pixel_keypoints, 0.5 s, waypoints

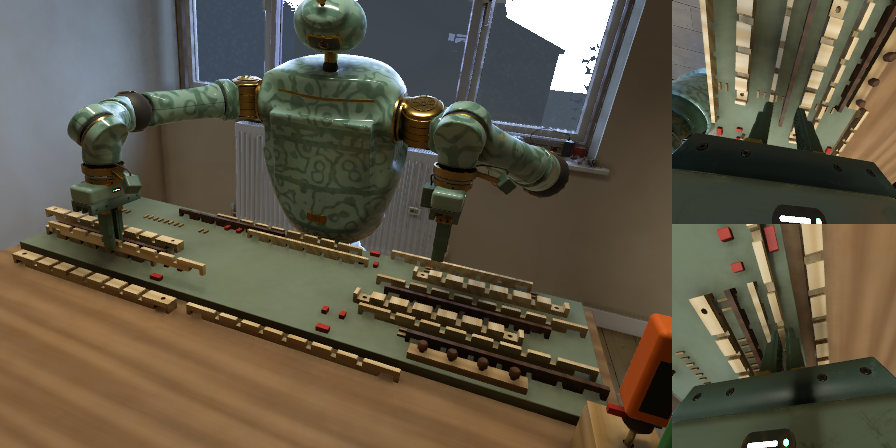R -426 31 834, -8 92 39, -36 34 -87, 7. L 183 46 766, -8 92 39, -36 34 -87, 30. Base. Camera 1231, 8 -92 -39

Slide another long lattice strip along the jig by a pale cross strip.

R226414539241498533233503541 L614440500600546500604529500 B500500500
